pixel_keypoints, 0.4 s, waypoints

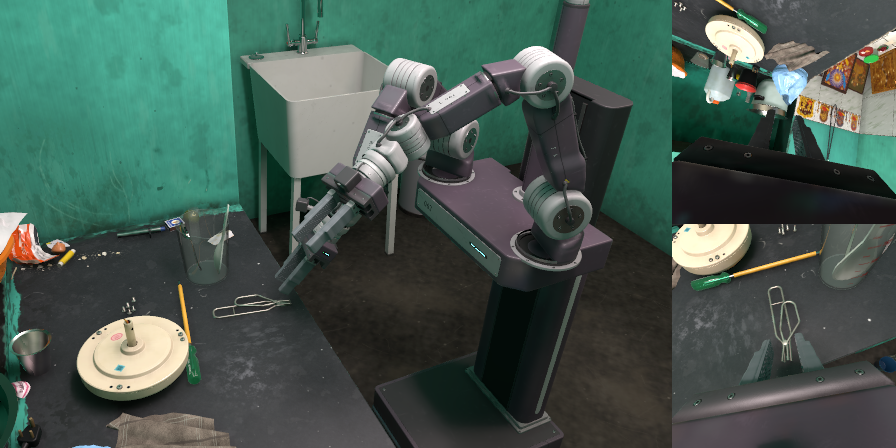R -115 128 1346, -62 74 28, -26 -53 81, 36. L -49 25 1038, -68 69 -23, 65 43 -63, 29. Camera 896, 3 -84 -54

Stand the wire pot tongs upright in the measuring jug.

R474552516445621515440599515 L517450500
